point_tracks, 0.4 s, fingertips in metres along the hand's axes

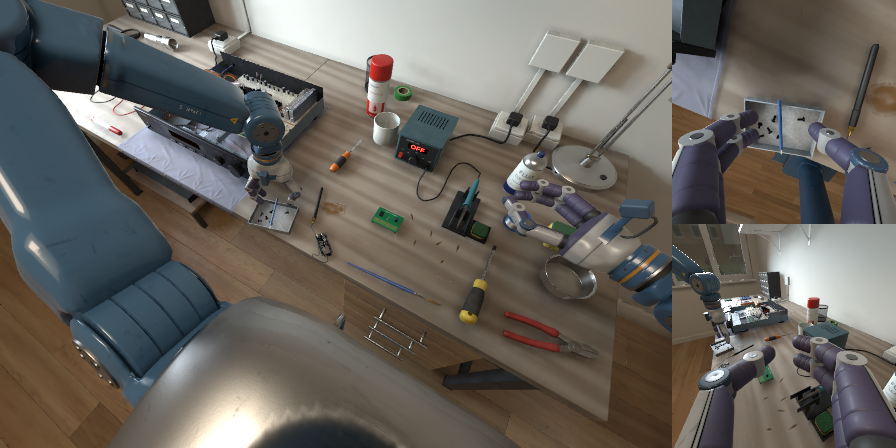R 300 -42 450, -56 -60 57, 82 -49 29, 19, tips 0 -18 145, 12 17 147, -12 18 147. L -149 -63 685, -8 51 86, 98 19 -2, 55, tips 0 36 146, 12 -36 147, -12 -36 147. Camera 607, -1 -52 -86
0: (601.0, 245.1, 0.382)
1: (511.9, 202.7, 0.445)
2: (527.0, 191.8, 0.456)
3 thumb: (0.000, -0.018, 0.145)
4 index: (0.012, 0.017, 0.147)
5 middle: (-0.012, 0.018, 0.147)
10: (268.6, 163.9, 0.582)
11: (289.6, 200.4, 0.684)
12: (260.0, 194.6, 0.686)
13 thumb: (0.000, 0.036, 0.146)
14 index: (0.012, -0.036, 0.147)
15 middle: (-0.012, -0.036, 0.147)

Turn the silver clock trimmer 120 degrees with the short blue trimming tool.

0: (600.7, 245.1, 0.382)
1: (511.8, 202.7, 0.445)
2: (526.9, 191.7, 0.456)
3 thumb: (0.000, -0.019, 0.145)
4 index: (0.012, 0.018, 0.146)
5 middle: (-0.012, 0.018, 0.146)
10: (268.1, 164.6, 0.585)
11: (286.0, 200.7, 0.686)
12: (262.3, 196.6, 0.687)
13 thumb: (0.000, 0.028, 0.146)
14 index: (0.012, -0.028, 0.147)
15 middle: (-0.012, -0.028, 0.147)
